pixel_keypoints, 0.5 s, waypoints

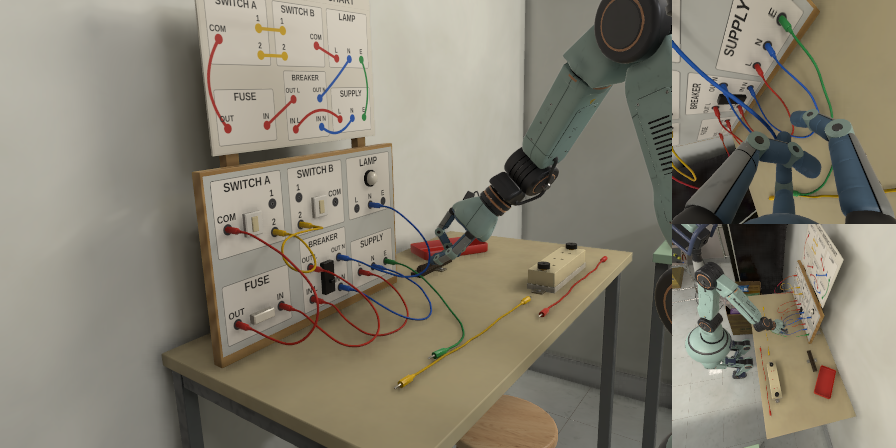R 202 61 1085, -66 65 39, 63 75 -20, 26, tips 0 28 102, 15 8 147, -15 9 146. Base. Camera 425, -6 -98 -21

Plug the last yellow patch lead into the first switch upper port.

R661508382608574343624594363t500500500i500500500m500500500
